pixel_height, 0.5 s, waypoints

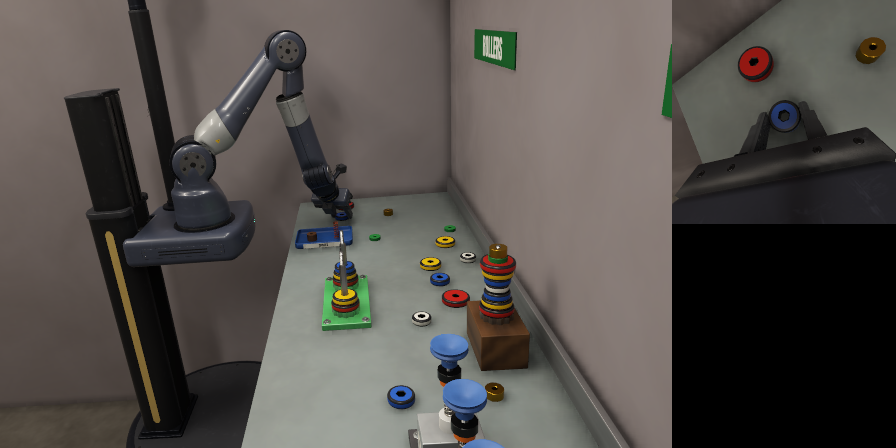R -31 564 1548, 25 76 60, 92 0 -38, 44. Base. Camera 580, -3 36 93, 100 9 0

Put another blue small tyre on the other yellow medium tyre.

R340207039500501500492 B500500500
